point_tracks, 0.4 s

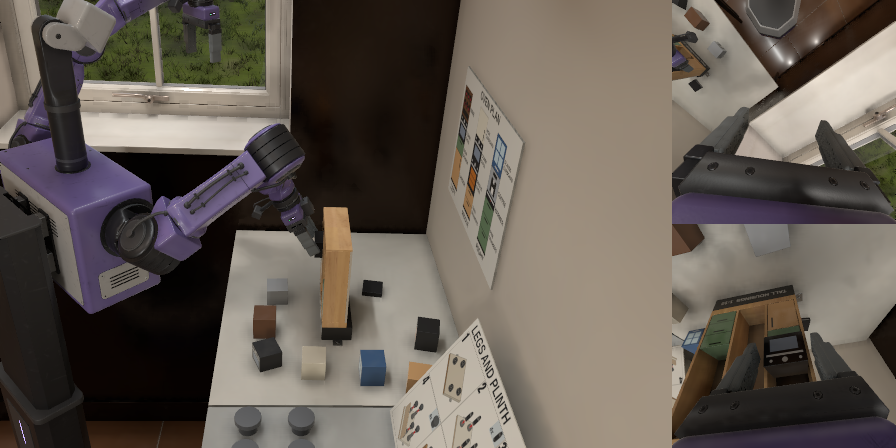R -58 44 1638, 45 75 48, -4 -52 86, 72. L -346 -446 1687, -6 86 51, -72 -39 57, 94. Base. Camera 1069, 5 -86 -51
0: (288.8, 203.9, 1.581)
1: (312.1, 250.3, 1.599)
2: (311.7, 230.8, 1.678)
10: (199.6, 4.0, 1.625)
11: (189.1, 46.3, 1.720)
12: (215.5, 56.8, 1.654)
base: (0.000, 0.000, 0.000)

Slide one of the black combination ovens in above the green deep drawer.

0: (279.7, 205.4, 1.581)
1: (303.2, 251.7, 1.600)
2: (302.9, 232.1, 1.678)
10: (199.5, 4.0, 1.625)
11: (189.0, 46.3, 1.720)
12: (215.4, 56.8, 1.654)
